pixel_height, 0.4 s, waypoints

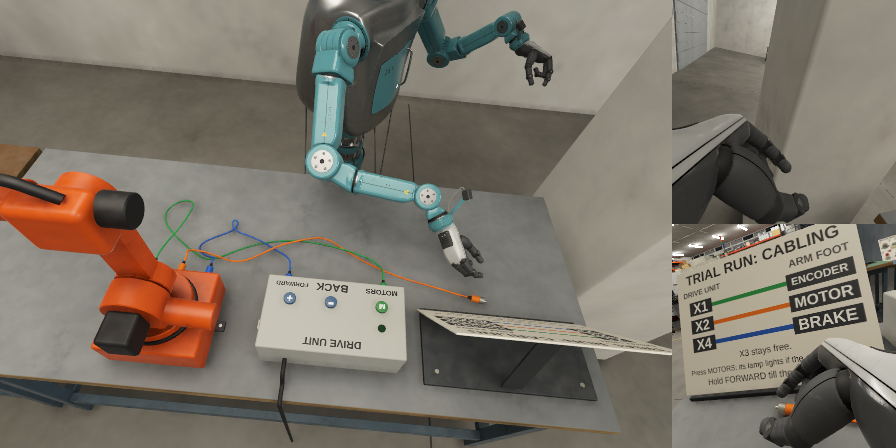R 416 801 453, 81 55 -21, -26 0 -97, 16, tips 15 25 124, 15 69 126, 6 43 74. L 721 679 1099, 0 58 -82, -100 0 0, 17, tips 15 -25 125, 16 -69 126, 6 -44 74. Base. Camera 886, 5 81 58, 100 -6 0

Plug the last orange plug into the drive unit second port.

R475294026505501498501t500500500i500500500m500500500 L537081207500500500499t500500500i500500500m500500500 B500500500
